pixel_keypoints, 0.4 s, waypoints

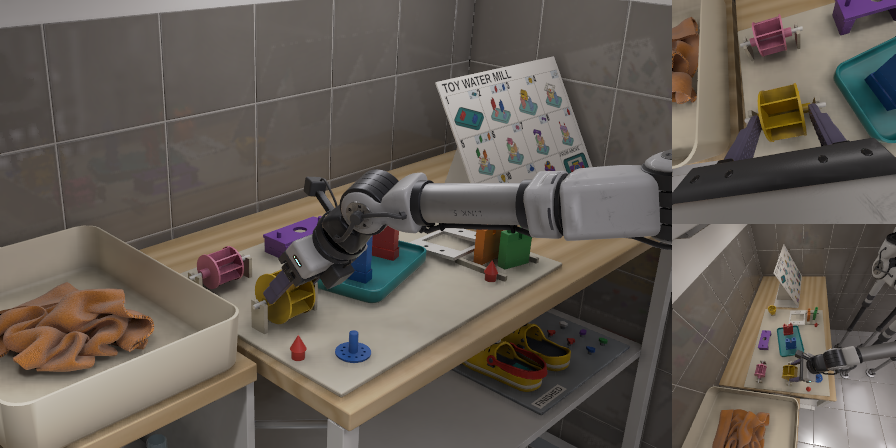R -63 89 1143, -49 52 70, 69 -26 67, 66. Base. Camera 590, 2 -92 -38

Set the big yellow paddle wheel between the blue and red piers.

R496530501435604503475579499 B500500500
